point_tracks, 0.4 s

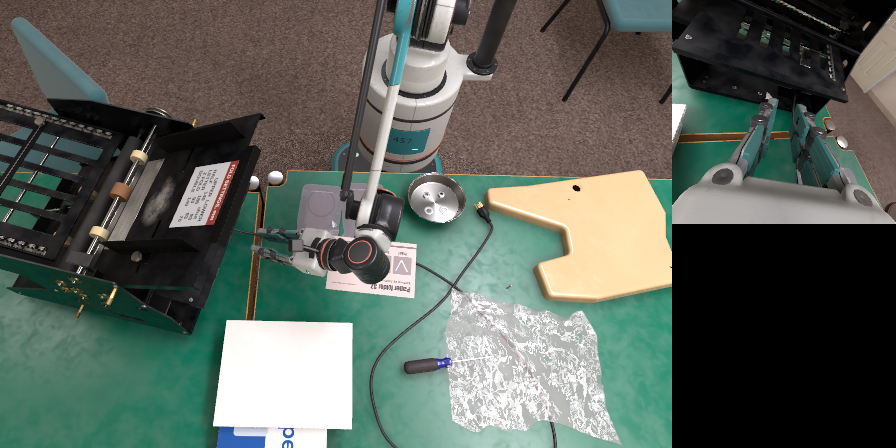R -150 44 1020, -83 -10 55, 32 -90 31, 26. Camera 1078, 1 -46 -89
0: (310.2, 250.3, 0.954)
1: (262.5, 252.6, 1.013)
2: (270.1, 233.5, 1.027)

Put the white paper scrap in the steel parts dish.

0: (293.6, 264.4, 0.976)
1: (246.9, 256.4, 1.032)
2: (258.6, 240.0, 1.050)
